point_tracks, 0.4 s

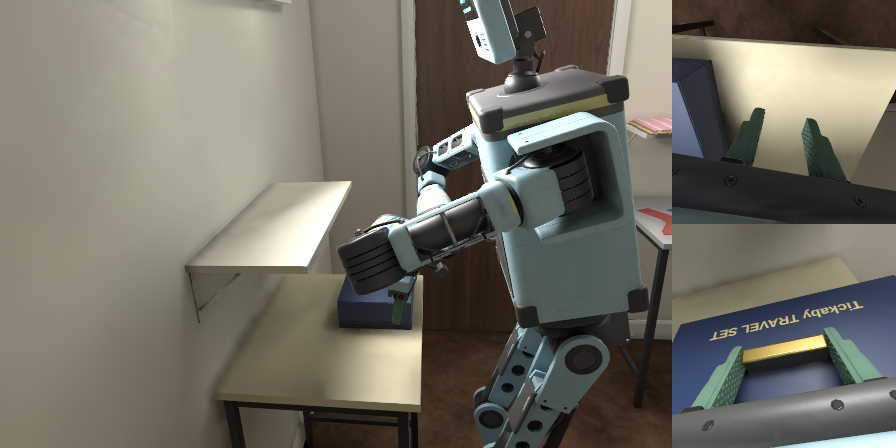R 128 137 1460, -86 40 32, 18 -36 92, 79. L 153 219 1193, -6 92 39, -34 35 -87, 40. Base. Camera 751, -8 -93 -35
0: (414.7, 253.8, 1.421)
1: (376.3, 276.8, 1.414)
2: (379.5, 261.9, 1.505)
10: (404.0, 269.4, 1.146)
11: (395.3, 319.3, 1.167)
12: (400.9, 306.8, 1.219)
base: (0.000, 0.000, 0.000)

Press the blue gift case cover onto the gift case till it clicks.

0: (414.7, 252.6, 1.420)
1: (376.6, 275.0, 1.418)
2: (379.4, 261.8, 1.499)
10: (404.1, 269.8, 1.147)
11: (395.5, 319.7, 1.167)
12: (401.0, 307.2, 1.220)
